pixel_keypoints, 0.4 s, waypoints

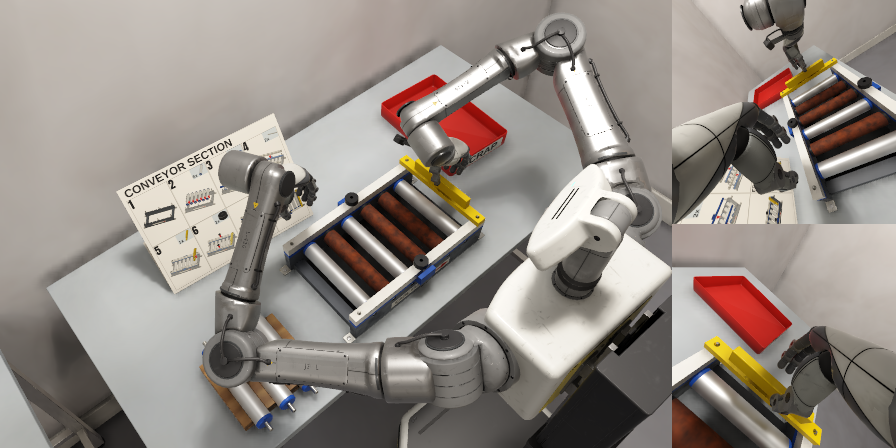R 267 -126 1471, 3 58 82, 65 -64 42, 41, tips 14 22 134, 25 79 135, 6 79 135, -11 80 131. L -86 -38 1329, 3 58 81, -67 62 -42, 45, tips 14 -20 134, 25 -81 136, 6 -82 135, -11 -83 131. Base. Camera 1303, -3 -58 -82

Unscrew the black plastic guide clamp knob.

R609389523596444525610429519t500509499i500493499m500496499r500497500 L484412553474464558498459541t500500501i500502500m500502500r500504500 B500499500
